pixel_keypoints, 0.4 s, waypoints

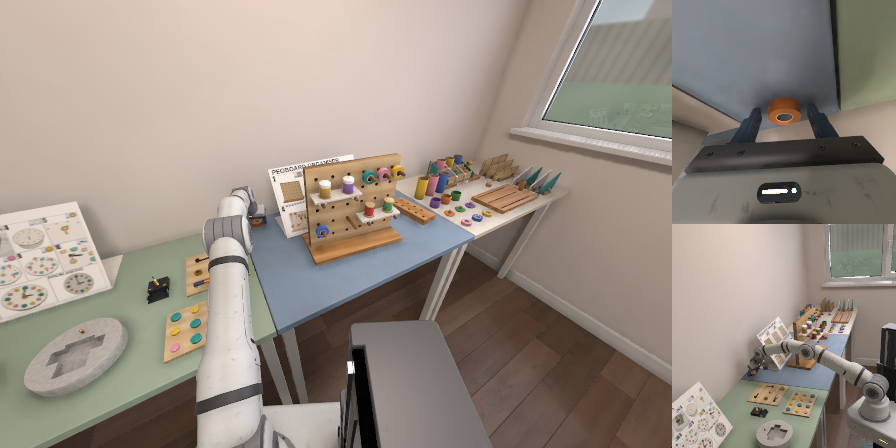R -373 -9 1056, -8 43 90, -99 9 -13, 66. Base. Head -93 35. Camera 616, 0 -82 -57

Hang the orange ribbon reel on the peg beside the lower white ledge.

R414477500425495497416496503 B500500500
